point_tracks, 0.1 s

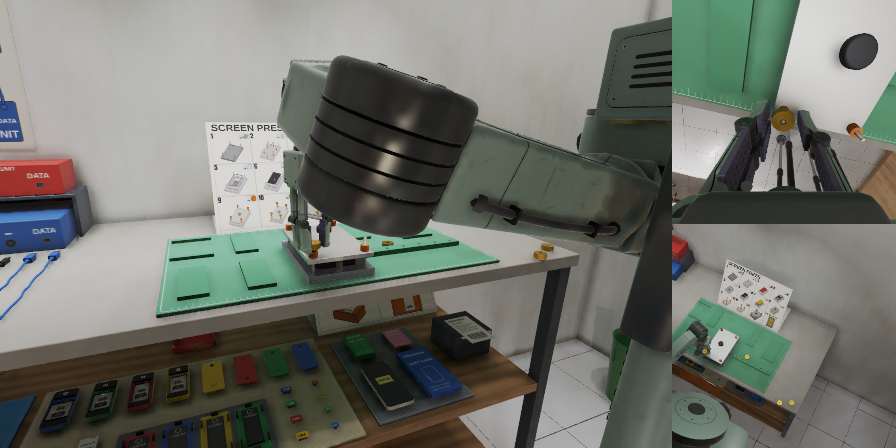R -38 24 626, -2 96 28, 82 -15 56, 31. Base. Camera 284, 1 -96 -28
0: (312.4, 166.3, 0.592)
1: (299.3, 239.6, 0.612)
2: (325.0, 234.5, 0.640)
base: (0.000, 0.000, 0.000)

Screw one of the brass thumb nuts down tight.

0: (312.3, 166.3, 0.592)
1: (304.2, 241.2, 0.604)
2: (320.0, 233.0, 0.648)
